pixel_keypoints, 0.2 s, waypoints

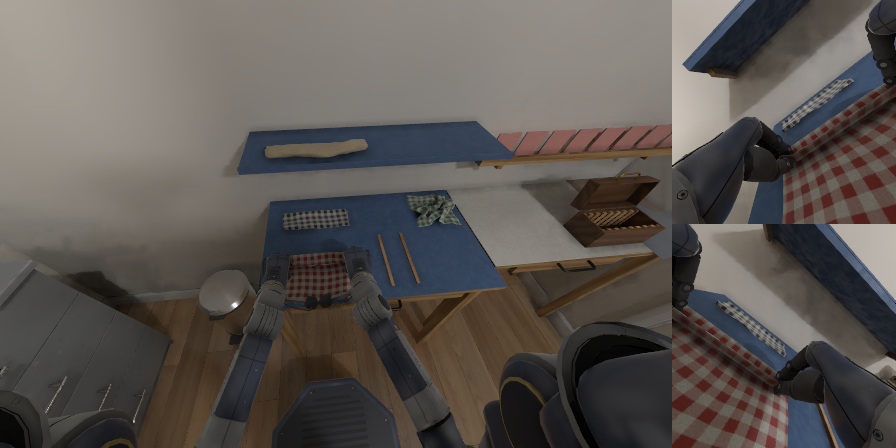R 41 119 719, -5 17 98, -12 -98 16, 0, tips 15 41 126, 24 49 125, 9 51 127, -10 43 56, -22 42 51. L -153 134 706, -4 16 99, 5 99 -16, 0, tips 15 -43 125, 24 -52 126, 4 -49 126, -10 -43 56, -22 -42 51. Base. Head -6 49. Camera 1443, 0 -66 -75

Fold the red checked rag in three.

R516542505512566486510547504t500484498i500522501m498518499r500498506l500499505 L443551505451575485452554504t500519500i500483500m502480500r500502506l500502505 B500501500 E500500
